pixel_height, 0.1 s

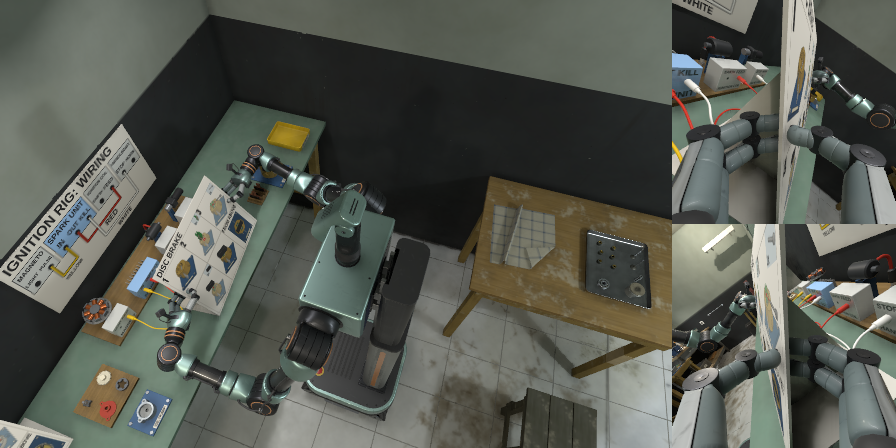R -442 1284 882, -44 13 -89, -75 49 45, 1, tips 0 -11 130, 12 7 131, -12 7 131. L -526 1285 522, 0 13 99, 87 -49 6, 1, tips 0 11 129, 12 -7 131, -12 -7 131. Base. Camera 1433, -1 85 52, 100 1 0

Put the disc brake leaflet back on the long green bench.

R226200149500500500507t500496500i500504500m500504500 L185291149500500500507t500504500i500496500m500496500 B500500500
